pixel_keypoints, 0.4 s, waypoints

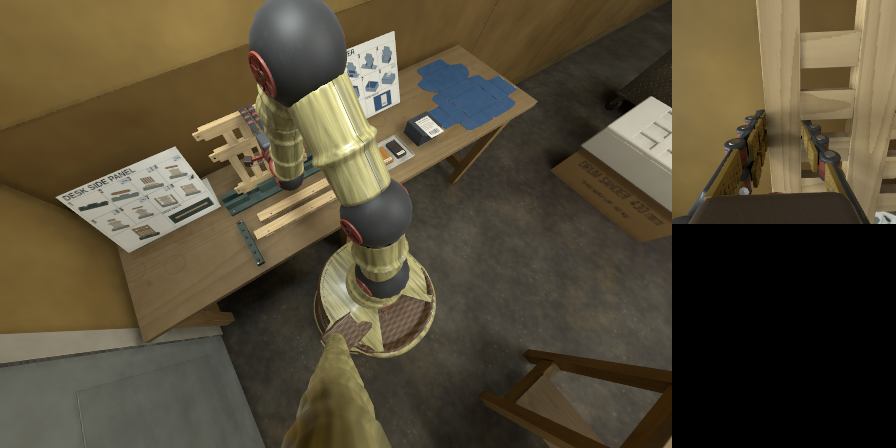R -287 -355 749, -54 -78 32, -1 38 92, 39. Base. Camera 951, 0 -39 -92

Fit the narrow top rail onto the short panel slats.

R430376501410326491418354511 B500500500
